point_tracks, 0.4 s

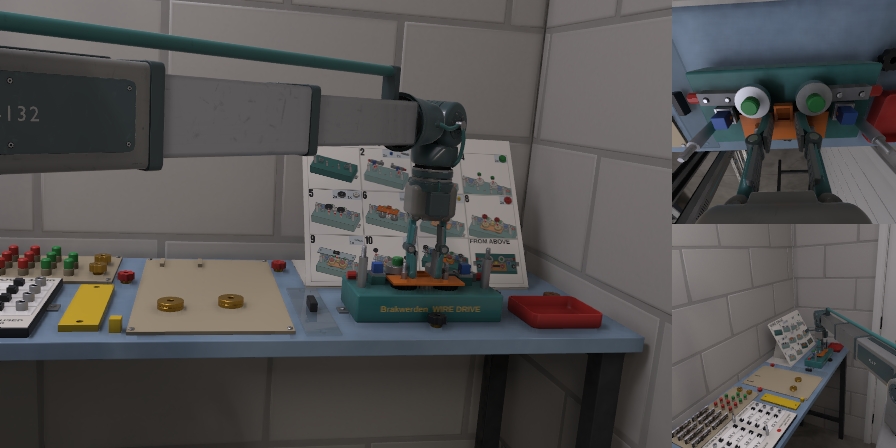R 139 70 1093, -6 98 18, 98 3 20, 28. Base. Camera 331, 6 -98 -19
0: (429.6, 192.1, 1.071)
1: (408.2, 266.7, 1.088)
2: (437.2, 267.1, 1.097)
base: (0.000, 0.000, 0.000)

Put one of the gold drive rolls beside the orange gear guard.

0: (423.7, 150.0, 1.056)
1: (396.3, 226.4, 1.069)
2: (437.5, 226.8, 1.088)
